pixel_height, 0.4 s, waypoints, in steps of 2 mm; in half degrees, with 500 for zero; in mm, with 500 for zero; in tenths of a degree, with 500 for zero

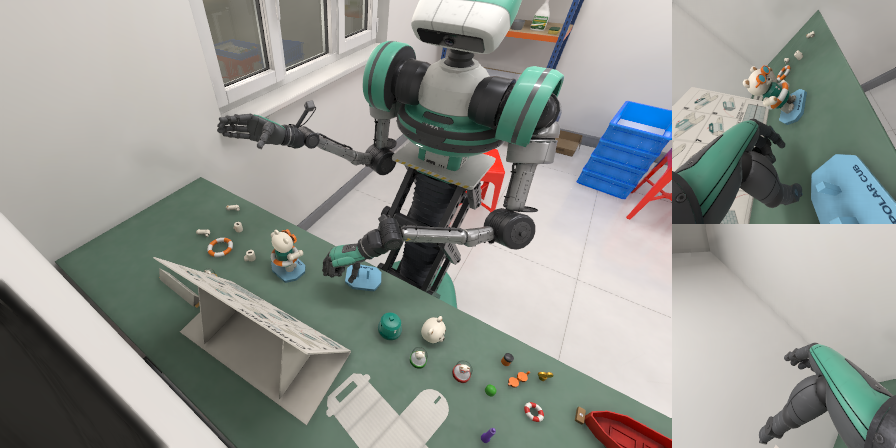R -252 393 769, -38 -18 -91, -83 -37 42, 96, tips 15 -12 123, 21 106 124, 4 106 125, -13 107 122, -28 104 102. L -11 748 582, -18 97 -14, 96 15 -22, 39, tips 15 -10 124, 16 -84 125, 6 -44 75, -10 -40 66, -21 -39 60. Base. Camera 1619, -2 68 73, 100 2 0

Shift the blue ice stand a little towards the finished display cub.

R241132613 L350258464500502500499t500500500i500500500m500500500r500500500l500501499
